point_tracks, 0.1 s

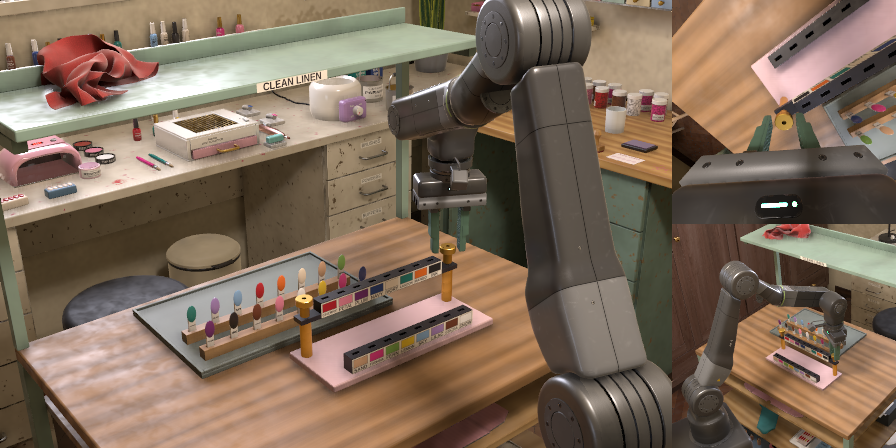R 185 33 1408, 3 92 39, -99 7 -10, 34. Base. Camera 706, -3 -92 -39
0: (448.8, 174.5, 1.361)
1: (462.8, 241.6, 1.410)
2: (431.1, 244.0, 1.405)
base: (0.000, 0.000, 0.000)

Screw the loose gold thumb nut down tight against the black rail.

0: (448.8, 174.5, 1.361)
1: (457.8, 242.0, 1.410)
2: (436.0, 243.6, 1.406)
